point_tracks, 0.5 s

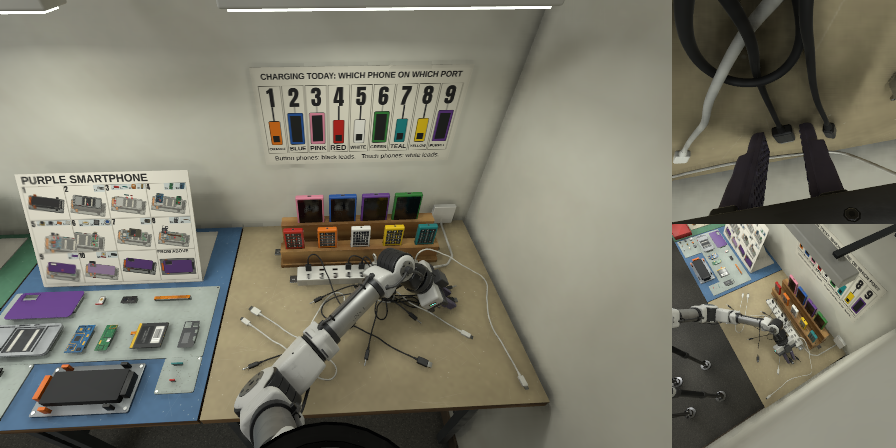R 288 192 823, 70 46 54, -10 -69 72, 27. Base. Head -3 44. Camera 724, 0 -72 -69
0: (420.9, 280.8, 0.757)
1: (450.3, 305.6, 0.806)
2: (443.9, 289.9, 0.839)
base: (0.000, 0.000, 0.000)
head: (-0.047, 0.767)

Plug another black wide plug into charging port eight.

0: (421.1, 280.9, 0.758)
1: (448.3, 301.2, 0.816)
2: (445.6, 294.5, 0.830)
